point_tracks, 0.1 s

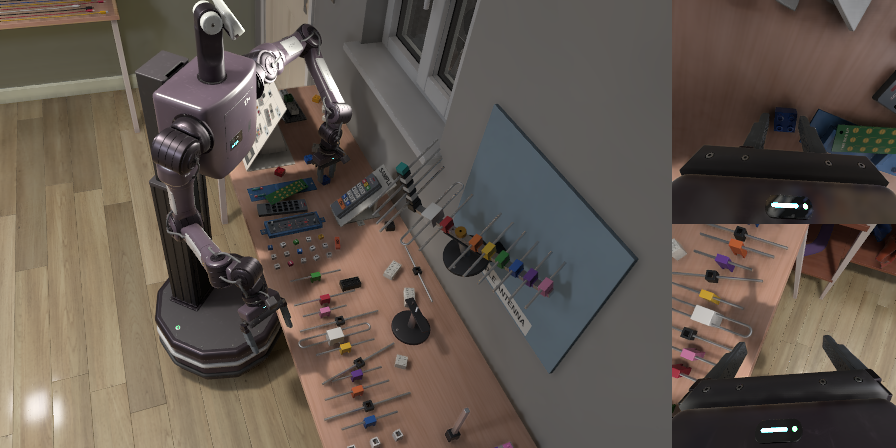R -174 305 1533, 26 86 43, -70 48 -53, 110. L -38 -178 2111, -9 68 73, -78 40 -47, 42. Base. Camera 1448, 9 -68 -73
0: (256.9, 299.4, 1.482)
1: (288.9, 321.3, 1.567)
2: (252.5, 349.0, 1.499)
10: (327.4, 151.0, 2.024)
11: (318.2, 178.7, 2.097)
12: (331.3, 172.6, 2.126)
base: (0.000, 0.000, 0.000)

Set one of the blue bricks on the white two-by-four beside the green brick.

0: (256.7, 299.3, 1.482)
1: (288.8, 321.2, 1.567)
2: (252.4, 348.9, 1.499)
10: (327.2, 152.4, 2.029)
11: (318.1, 180.1, 2.102)
12: (331.2, 174.0, 2.131)
